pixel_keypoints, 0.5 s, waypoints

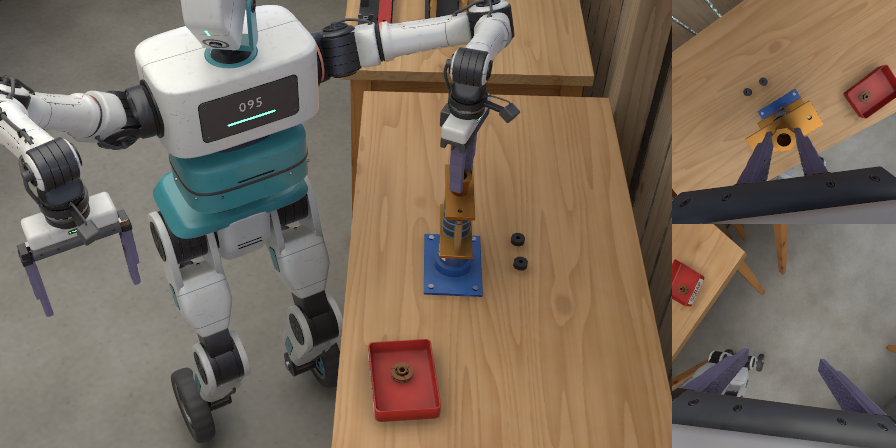R -380 103 1484, 2 71 70, -89 33 -31, 128. L 240 -88 1836, 3 71 70, -45 64 -62, 39. Camera 2301, -2 -71 -70

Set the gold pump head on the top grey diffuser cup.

R240516500301572500210622500 L626360502620437508625427495
